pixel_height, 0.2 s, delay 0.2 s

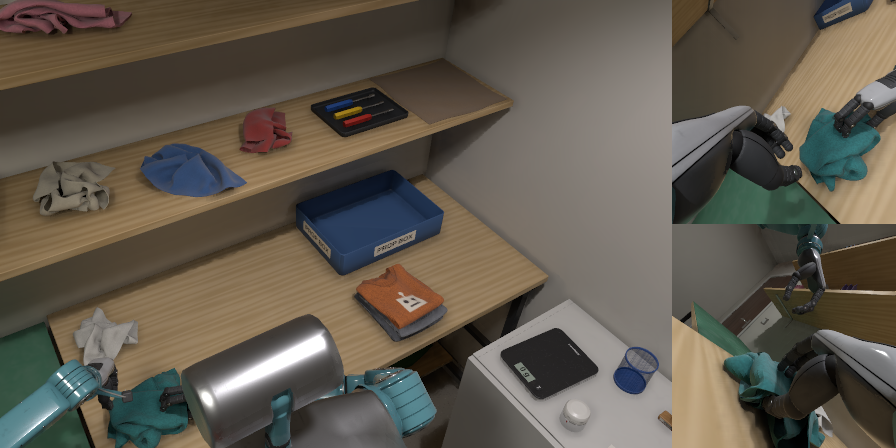R -328 1268 793, -75 66 -1, -66 -75 -1, 40, tips 15 19 124, 21 74 125, 4 75 125. L -430 1119 730, -1 100 0, 17 0 -99, 23, tips 15 -28 124, 21 -66 125, 4 -66 125. Base. Camera 1311, 3 65 76, 100 -4 0

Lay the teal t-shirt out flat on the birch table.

R173410044500500500488t500505500i500494500m500492500 L109396192500500500501t500500500m500500500 B500500500
